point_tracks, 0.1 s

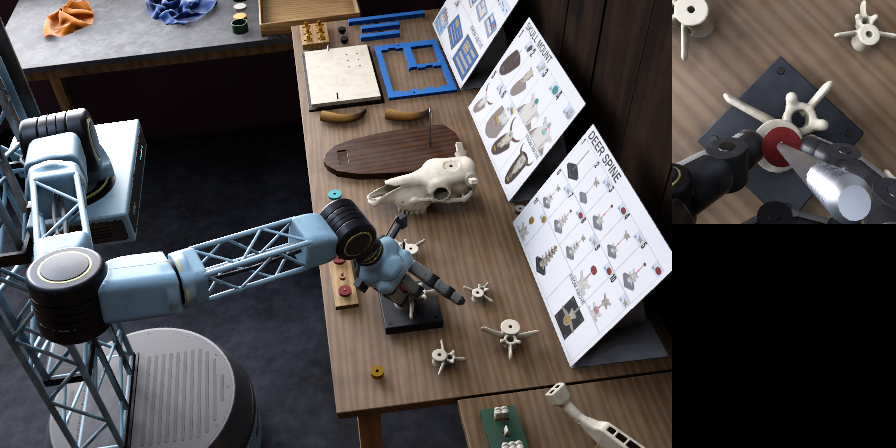R 138 129 1497, 43 43 79, 71 39 -60, 22, tips 0 -26 176, 30 125 157, 0 20 177, -30 -25 119. Base. Camera 2041, -8 -74 -67
0: (379.9, 263.0, 1.402)
1: (394.6, 281.3, 1.509)
2: (410.3, 290.3, 1.484)
3: (0.000, -0.026, 0.176)
4: (0.030, 0.125, 0.157)
5: (0.000, 0.020, 0.177)
6: (-0.030, -0.025, 0.119)
base: (0.000, 0.000, 0.000)

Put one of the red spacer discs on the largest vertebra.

0: (379.9, 263.1, 1.402)
1: (395.8, 282.1, 1.507)
2: (409.1, 289.7, 1.486)
3: (0.000, -0.032, 0.175)
4: (0.030, 0.128, 0.154)
5: (0.000, 0.021, 0.176)
6: (-0.030, -0.025, 0.120)
